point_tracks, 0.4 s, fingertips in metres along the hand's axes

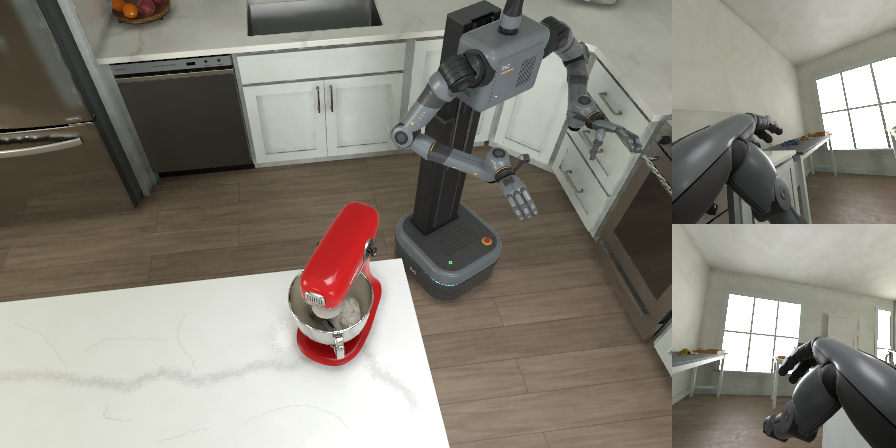R 626 -40 1641, 48 87 -1, -30 15 -94, 56, tips 16 11 124, 27 83 125, 6 83 124, -16 83 121. L 936 -236 1727, 2 99 -10, -59 9 80, 96, tips 17 22 117, 30 -115 118, 6 -116 119, -19 -116 116. Base. Camera 2255, -2 -65 -76
0: (511.5, 177.8, 1.643)
1: (529.1, 209.0, 1.677)
2: (530.5, 212.0, 1.606)
3 thumb: (0.016, 0.011, 0.124)
4 index: (0.027, 0.083, 0.125)
5 middle: (0.006, 0.083, 0.124)
6 ring: (-0.016, 0.083, 0.121)
10: (609.6, 118.5, 1.739)
11: (594.9, 156.5, 1.773)
12: (630.2, 149.6, 1.680)
13 thumb: (0.017, 0.022, 0.117)
14 index: (0.030, -0.115, 0.118)
15 middle: (0.006, -0.116, 0.119)
16 ring: (-0.019, -0.116, 0.116)
base: (0.000, 0.000, 0.000)

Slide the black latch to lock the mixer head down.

0: (511.4, 177.7, 1.643)
1: (529.0, 208.9, 1.677)
2: (530.4, 211.9, 1.605)
3 thumb: (0.016, 0.010, 0.124)
4 index: (0.026, 0.083, 0.125)
5 middle: (0.006, 0.083, 0.125)
6 ring: (-0.015, 0.083, 0.121)
10: (609.4, 118.4, 1.739)
11: (594.8, 156.3, 1.773)
12: (630.0, 149.4, 1.680)
16 ring: (-0.019, -0.116, 0.115)
base: (0.055, -0.007, -0.264)
